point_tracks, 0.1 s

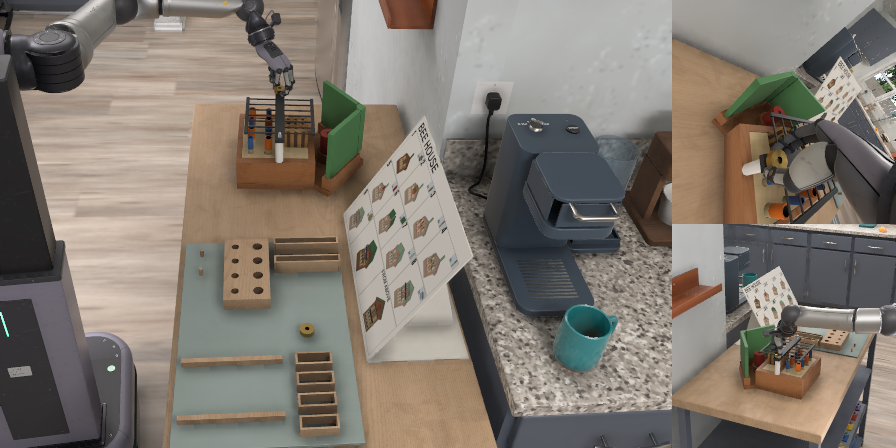R -135 -327 1789, -6 76 65, 71 49 -51, 19, tips 13 23 104, 20 54 105, 5 56 106, -8 35 48. Base. Camera 1897, 6 -76 -65
0: (279.9, 41.7, 1.711)
1: (273.6, 84.1, 1.799)
2: (284.6, 90.6, 1.779)
3: (0.013, 0.023, 0.104)
4: (0.020, 0.054, 0.105)
5: (0.005, 0.056, 0.106)
6: (-0.008, 0.035, 0.048)
base: (0.000, 0.000, 0.000)

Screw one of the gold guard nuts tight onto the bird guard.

0: (279.4, 41.9, 1.711)
1: (277.1, 85.1, 1.797)
2: (280.4, 90.2, 1.780)
3: (0.014, 0.037, 0.100)
4: (0.019, 0.048, 0.103)
5: (0.004, 0.045, 0.102)
6: (-0.008, 0.035, 0.047)
base: (0.000, 0.000, 0.001)
